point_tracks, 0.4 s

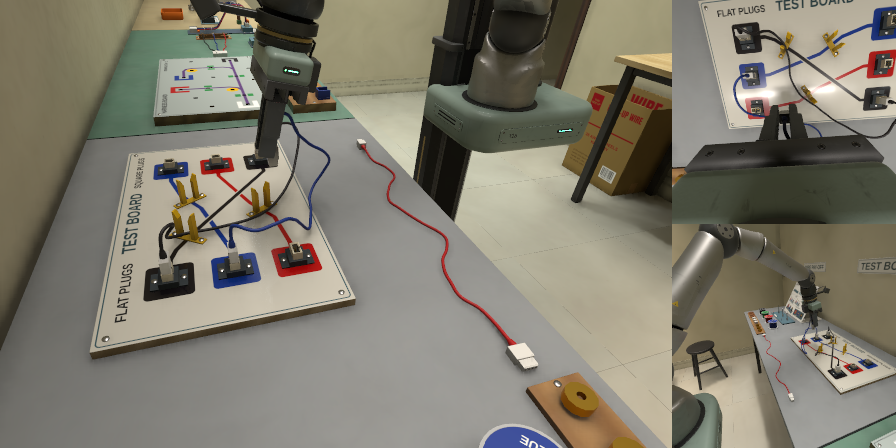R -90 -102 530, -25 83 50, -30 -55 78, 14. Camera 1172, 4 -82 -57
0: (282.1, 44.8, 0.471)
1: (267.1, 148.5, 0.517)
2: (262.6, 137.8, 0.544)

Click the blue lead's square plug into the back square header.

0: (225.8, 31.5, 0.520)
1: (216.6, 126.4, 0.569)
2: (215.1, 119.2, 0.590)
